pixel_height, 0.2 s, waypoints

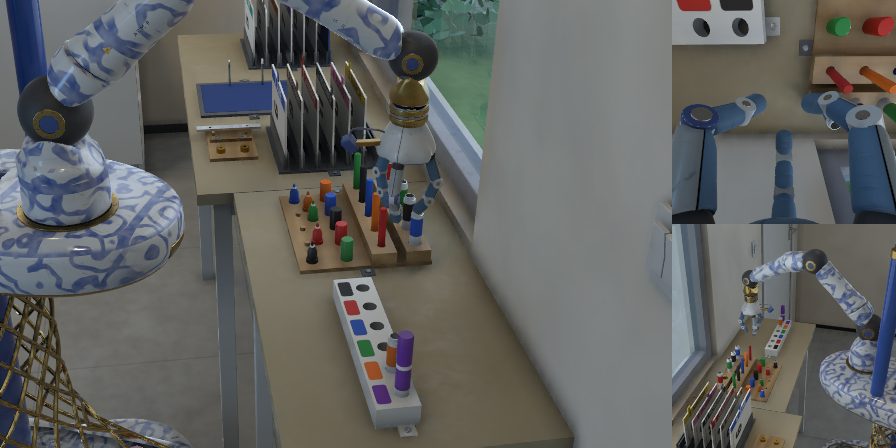R 123 729 1348, -1 100 0, 34 0 94, 39, tips 0 -27 147, 24 14 147, -23 14 146. Base. Camera 867, 1 49 87, 100 -3 0

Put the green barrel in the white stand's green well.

R401190136500500500499t500500500i500500500m500500500 B500500500
